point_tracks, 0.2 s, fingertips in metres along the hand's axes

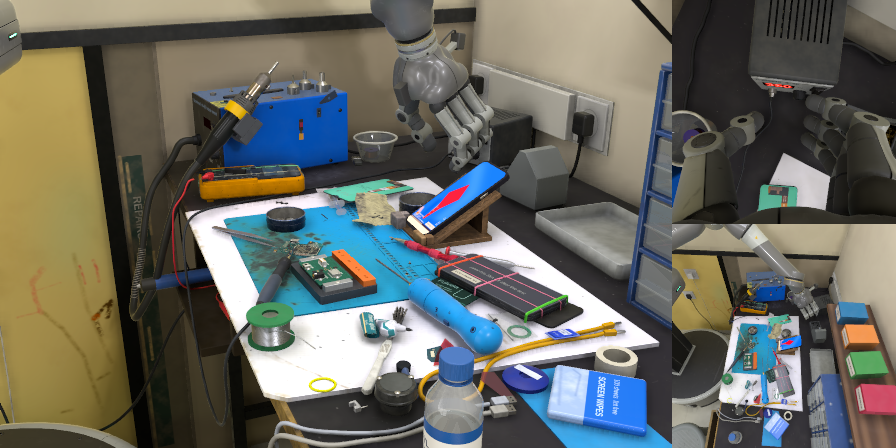R 179 -129 1219, 32 73 60, 69 26 -68, 55, tips 0 -40 176, 30 36 177, 0 38 178, -30 38 178. Base. Camera 381, -1 -93 -37
0: (427.2, 81.1, 1.146)
1: (427.9, 139.3, 1.244)
2: (464.1, 147.9, 1.193)
3 thumb: (0.000, -0.040, 0.176)
4 index: (0.030, 0.036, 0.177)
5 middle: (0.000, 0.038, 0.178)
6 ring: (-0.030, 0.038, 0.178)
base: (0.000, 0.000, 0.000)

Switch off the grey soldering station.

0: (428.6, 80.7, 1.148)
1: (429.0, 138.8, 1.246)
2: (465.3, 147.4, 1.196)
3 thumb: (0.000, -0.039, 0.176)
4 index: (0.030, 0.038, 0.178)
5 middle: (0.000, 0.037, 0.178)
6 ring: (-0.030, 0.038, 0.179)
